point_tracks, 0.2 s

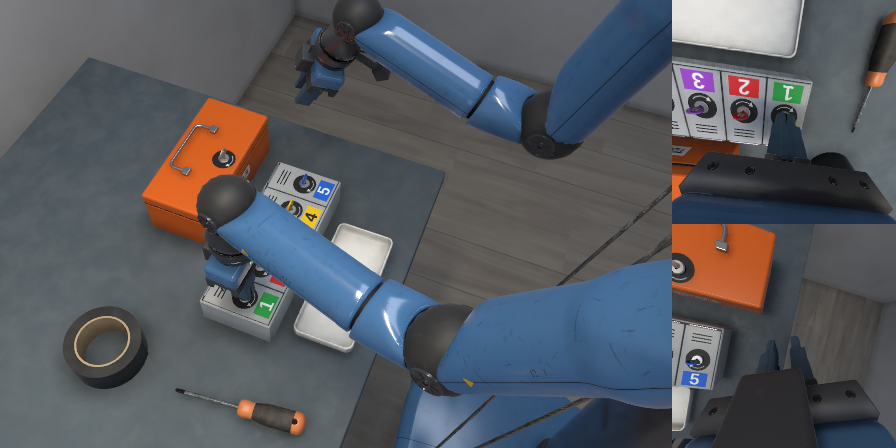R -55 -233 1172, -39 31 86, -1 -94 34, 20. L -140 98 1011, -3 55 84, -41 76 -51, 1. Camera 992, 3 -55 -84
0: (329.7, 53.9, 1.068)
1: (303.3, 100.5, 1.165)
2: (303.5, 80.4, 1.179)
10: (234.5, 246.8, 0.911)
11: (238.9, 293.3, 1.006)
12: (245.6, 282.1, 1.016)

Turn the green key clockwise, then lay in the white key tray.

0: (331.0, 53.7, 1.068)
1: (305.7, 100.5, 1.165)
2: (303.2, 80.1, 1.177)
10: (233.3, 237.4, 0.890)
11: (238.1, 285.6, 0.985)
12: (244.5, 274.6, 0.995)
